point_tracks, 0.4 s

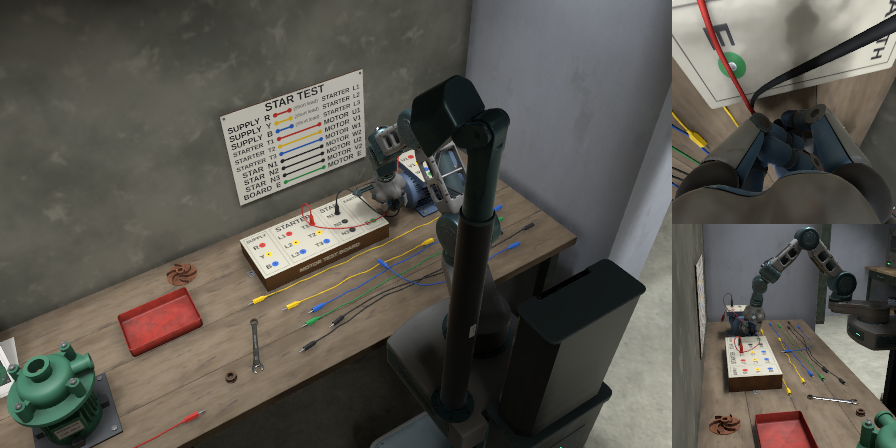R 173 -55 1822, 17 56 81, 39 -80 46, 0, tips 0 21 128, 8 0 155, 0 -19 96, -8 0 156. Base. Camera 2006, -7 -74 -67
0: (385.9, 182.5, 1.725)
1: (388.6, 208.2, 1.818)
2: (390.8, 203.3, 1.827)
3: (0.000, 0.021, 0.128)
4: (0.008, 0.000, 0.155)
5: (0.000, -0.019, 0.096)
6: (-0.008, 0.000, 0.156)
base: (0.000, 0.000, 0.000)

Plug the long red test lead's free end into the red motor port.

0: (386.2, 172.9, 1.701)
1: (389.1, 199.2, 1.795)
2: (391.3, 194.2, 1.804)
3: (0.000, 0.028, 0.121)
4: (0.003, 0.000, 0.153)
5: (0.000, -0.024, 0.096)
6: (-0.003, 0.000, 0.153)
